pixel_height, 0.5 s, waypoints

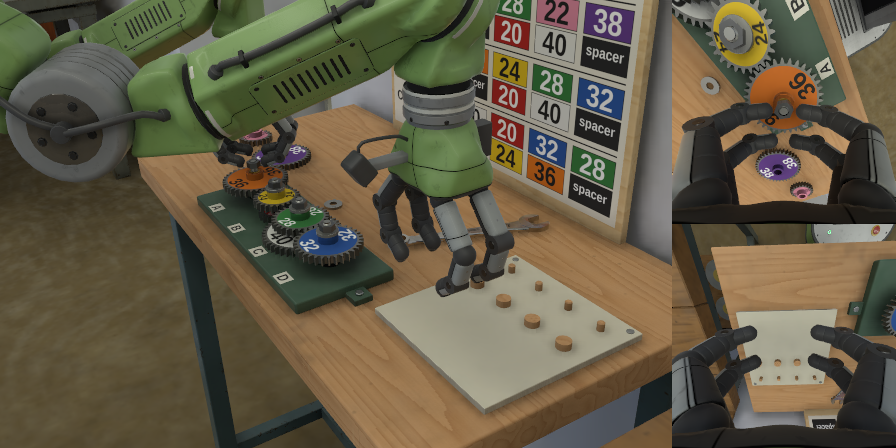R 72 360 579, 0 100 0, -47 0 88, 55, tips 19 -35 136, 18 36 135, -18 35 135, -18 -35 135. L -144 404 967, 0 100 0, -100 0 8, 22, tips 18 19 131, 18 -19 131, -18 -14 129, -18 14 129. Base. Camera 466, -3 47 88, 100 7 0

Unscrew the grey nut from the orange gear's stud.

R438267105500500500501t500499500i500501501m500500500r500500500 L265164062500634500498t500500500i500501500m500496501r500505502 B500500500
